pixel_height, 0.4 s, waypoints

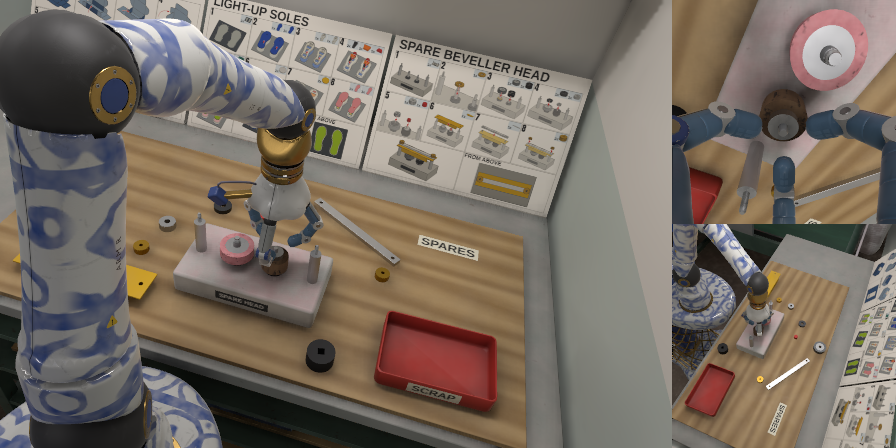R -20 610 597, -1 100 0, 25 1 97, 37, tips 0 -27 133, 23 14 133, -23 13 132. Base. Camera 721, 9 67 73, 99 -13 0

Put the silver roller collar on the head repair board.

R274254091500500500499t500500500i500500500m500500500 B500500500
